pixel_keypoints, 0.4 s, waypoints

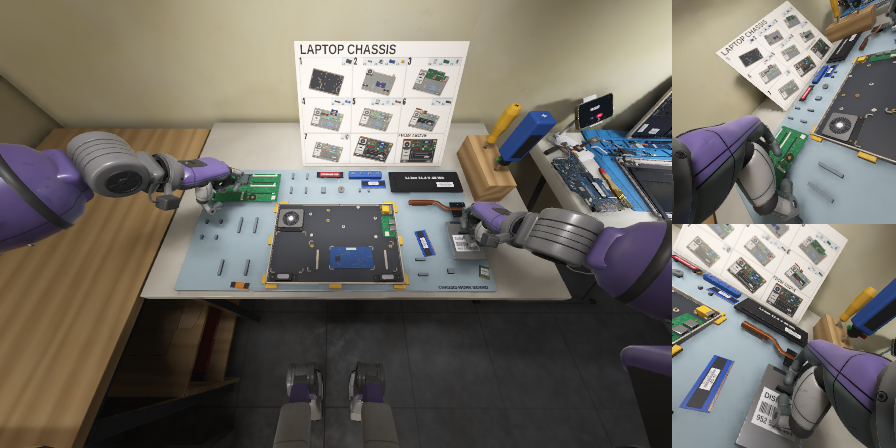R 313 25 550, -6 50 86, 9 -86 50, 6, tips 17 32 106, 18 63 108, 6 43 74, -10 40 66. L -250 -58 526, 0 50 87, -50 75 -43, 22, tips 16 -21 107, 17 -72 108, 6 -43 74, -10 -40 66. Base. Head 0 60. Camera 510, 0 -50 -87

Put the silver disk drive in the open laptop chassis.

R659474506627524503624506509t500500500i500499500m500500500r501500500 L367406502386473497400452503t500500500i500500500m500500500r500500500 B500500500 E495497
